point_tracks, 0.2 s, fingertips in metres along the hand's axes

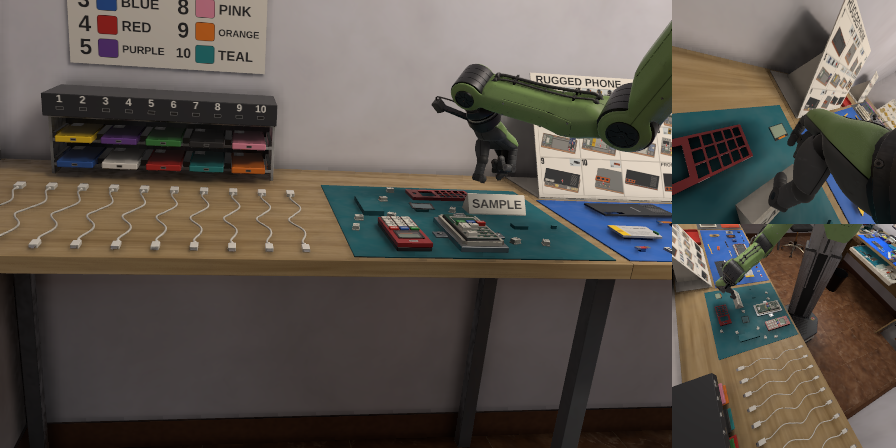R 322 -84 1319, -1 98 21, 73 -13 67, 28, tips 16 17 107, 16 77 107, 6 43 73, -10 40 65. Base. Camera 355, 7 -95 -31
0: (493.7, 124.3, 1.294)
1: (483.4, 183.6, 1.303)
2: (496.4, 181.6, 1.335)
3 thumb: (0.016, 0.017, 0.107)
4 index: (0.016, 0.077, 0.107)
5 middle: (0.006, 0.043, 0.073)
6 ring: (-0.010, 0.040, 0.065)
base: (0.000, 0.000, 0.000)

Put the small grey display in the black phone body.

0: (498.9, 123.9, 1.313)
1: (486.8, 182.3, 1.324)
2: (503.1, 180.6, 1.352)
3 thumb: (0.016, 0.016, 0.106)
4 index: (0.016, 0.079, 0.107)
5 middle: (0.006, 0.044, 0.075)
6 ring: (-0.010, 0.040, 0.067)
